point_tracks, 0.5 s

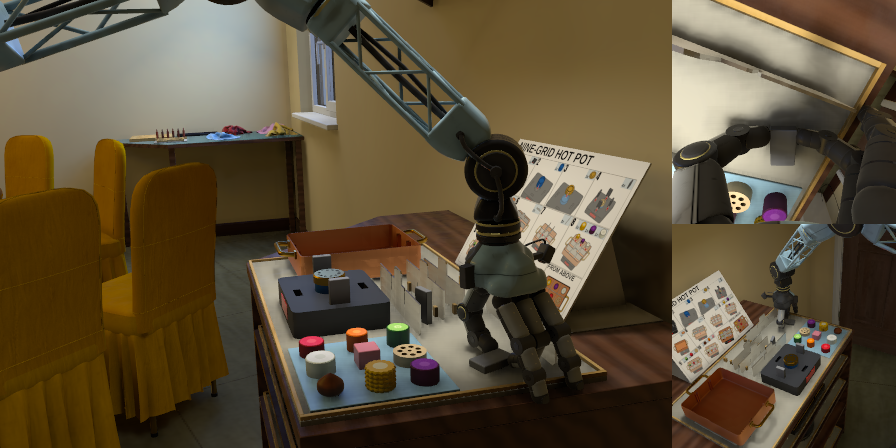R 239 192 945, 9 97 22, 47 15 -87, 30, tips 0 -29 157, 30 102 172, 0 25 160, -30 101 173. Camera 424, -4 -97 -23
0: (499.1, 277.5, 0.918)
1: (490.5, 352.0, 0.966)
2: (514.6, 363.6, 0.923)
3: (0.000, -0.029, 0.157)
4: (0.030, 0.102, 0.172)
5: (0.000, 0.025, 0.160)
6: (-0.030, 0.101, 0.173)

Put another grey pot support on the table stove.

0: (486.1, 272.1, 0.905)
1: (491.2, 345.5, 0.954)
2: (507.9, 353.4, 0.923)
3: (0.000, -0.026, 0.157)
4: (0.030, 0.101, 0.173)
5: (0.000, 0.020, 0.158)
